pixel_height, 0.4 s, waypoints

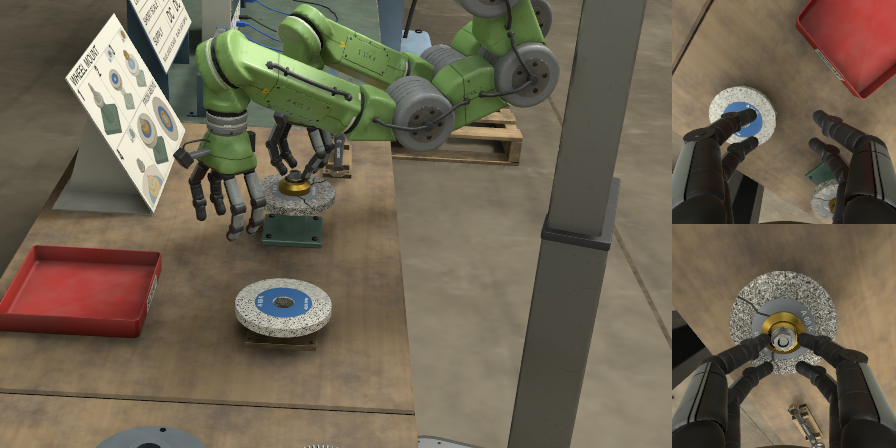R -24 765 1724, 0 100 0, -91 0 41, 29, tips 19 -22 147, 18 23 147, -18 21 146, -18 -21 146. L -128 724 1418, 0 100 0, -66 0 75, 62, tips 18 39 147, 18 -39 147, -18 -39 147, -18 39 147. Base. Camera 895, 3 45 89, 100 -6 0

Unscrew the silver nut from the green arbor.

R300167129500521500499t499502500i500498500m500500500r500500500 L225218171500500500501t500499500i500500500m500500500r500500500 B500500500
